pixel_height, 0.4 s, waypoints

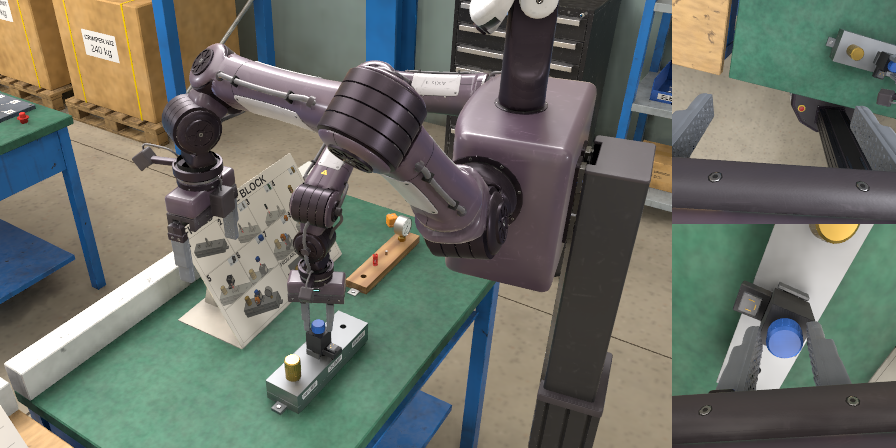R -53 941 1088, 0 100 0, -100 0 9, 35. L -200 595 857, 0 100 0, 41 0 91, 110. Base. Camera 1064, -1 54 84, 100 2 0

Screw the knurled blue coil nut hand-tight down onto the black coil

R317322124500399500500 L209250468500500500500 B500500500
